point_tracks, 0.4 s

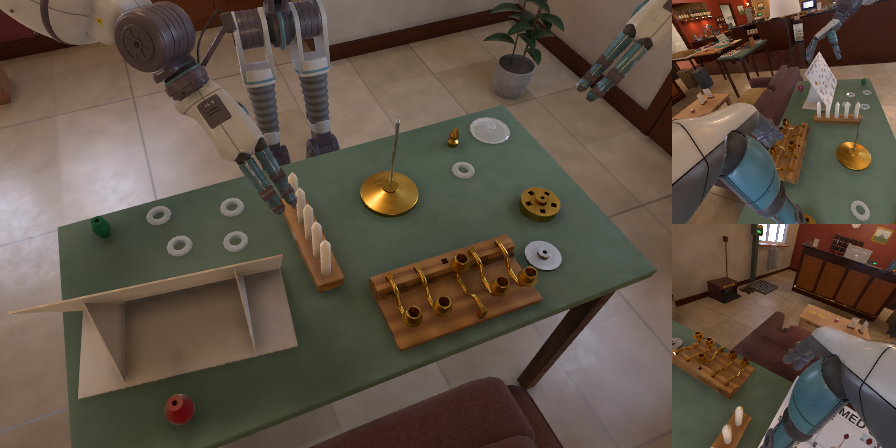R -117 -86 818, 26 48 84, 49 68 -55, 119, tips 21 -14 152, 33 129 154, 9 130 155. L 483 -284 905, -27 42 86, 60 -63 50, 119, tips 22 14 152, 30 -130 154, 6 -130 154. Base. Camera 941, 0 -62 -79
0: (231.3, 122.8, 0.717)
1: (246.6, 145.1, 0.856)
2: (281.4, 198.5, 0.780)
3: (0.021, -0.014, 0.152)
4: (0.033, 0.129, 0.154)
5: (0.009, 0.130, 0.155)
10: (657.6, 13.6, 0.802)
11: (614.9, 48.2, 0.940)
12: (589.1, 84.6, 0.871)
13: (0.022, 0.014, 0.152)
14: (0.030, -0.130, 0.154)
15: (0.006, -0.130, 0.154)
base: (0.000, 0.000, 0.000)

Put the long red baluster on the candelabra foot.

0: (230.8, 123.4, 0.717)
1: (246.2, 145.5, 0.855)
2: (281.0, 199.0, 0.780)
10: (657.4, 13.8, 0.801)
11: (614.7, 48.3, 0.939)
12: (588.9, 84.8, 0.870)
base: (0.004, -0.059, 0.034)
